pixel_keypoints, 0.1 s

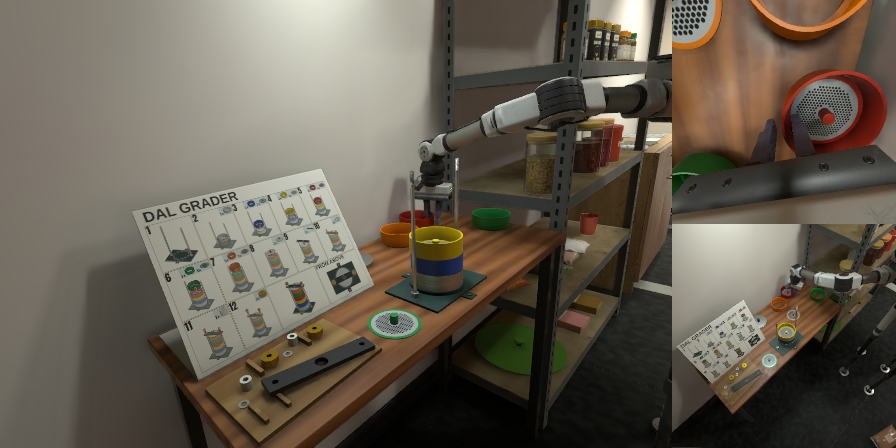R 309 -9 1203, 8 95 30, -84 -10 53, 22. Base. Camera 407, -9 -95 -30

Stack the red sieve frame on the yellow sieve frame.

R595439500598494505592493495
